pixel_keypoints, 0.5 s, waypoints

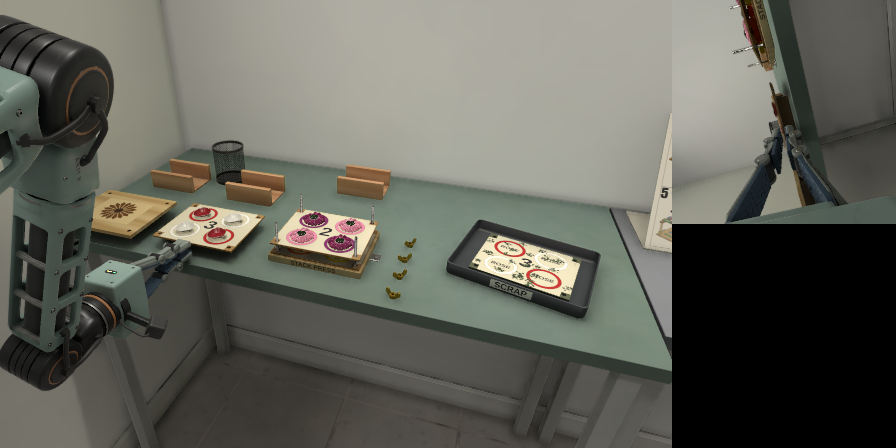R -281 50 799, 31 -41 86, -3 90 44, 8. Base. Camera 478, 1 -86 -51

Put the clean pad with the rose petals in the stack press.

R312578540354514531356537534 B500500500
